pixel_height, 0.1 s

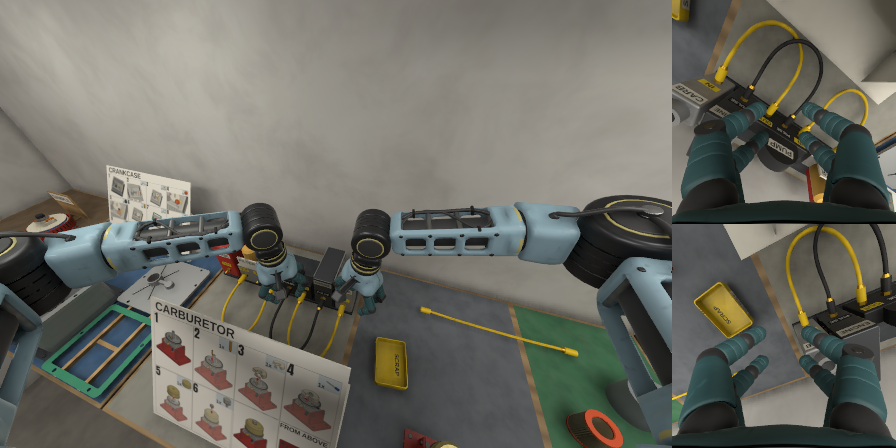R 50 489 287, -6 100 3, -75 -7 65, 36, tips 19 -26 131, 19 26 131, -19 26 131, -19 -26 131. L -124 490 311, 5 100 5, -95 6 -31, 36, tips 19 26 131, 19 -26 131, -19 -26 131, -19 26 131. Base. Camera 676, 0 66 75, 100 0 0

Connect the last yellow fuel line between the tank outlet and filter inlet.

R373293218499517499501t500500500i500500500m500500500r500500500 L288286217499476501500t500500500i500500500m500500500r500500500 B500500500
